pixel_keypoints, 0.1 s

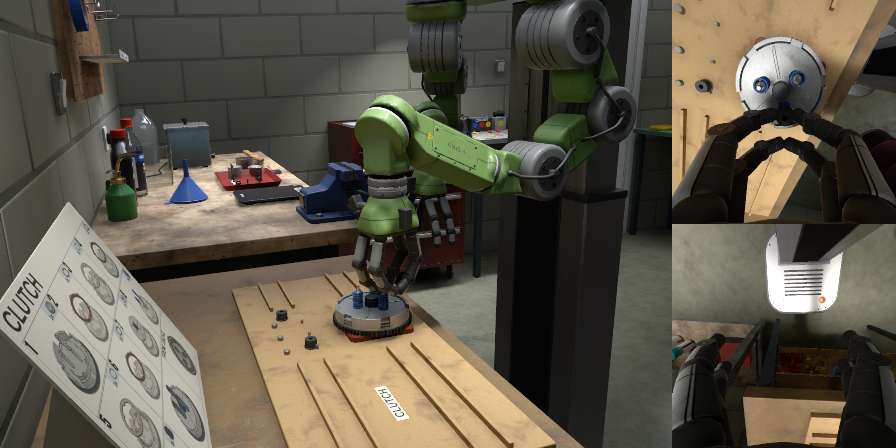R 211 20 1336, 4 96 26, 38 23 -90, 126, tips 18 -74 147, 18 74 147, -18 74 147, -18 -74 147. L 85 99 923, 4 96 27, 82 -18 54, 14, tips 19 15 146, 18 -15 146, -18 -6 143, -18 7 143. Base. Camera 430, -4 -96 -26

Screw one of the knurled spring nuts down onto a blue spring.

R589435500 L545483497552591487540592506t500492497i500512495m500502499r500498499 B500500500
